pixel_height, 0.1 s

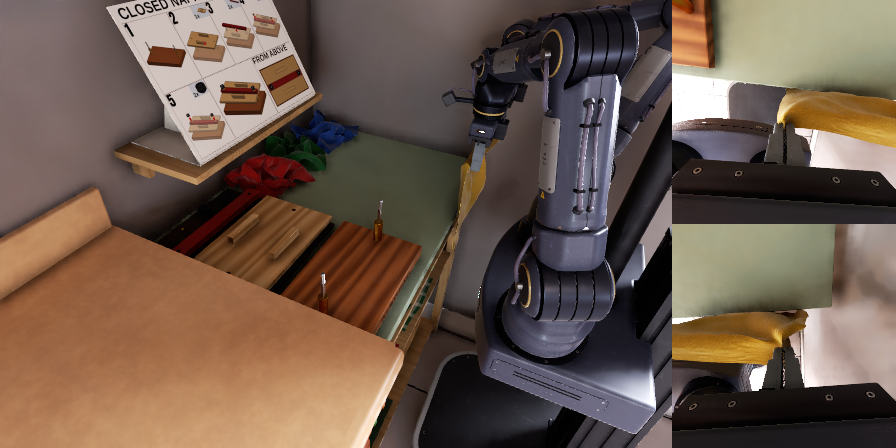R 434 508 1089, 0 100 -1, 45 1 89, 2. L 325 508 885, 0 100 1, 44 -1 90, 2. Base. Camera 680, 1 61 79, 100 -1 0

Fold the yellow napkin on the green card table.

R490129155501500499499 L468169154498501501499 B500500500
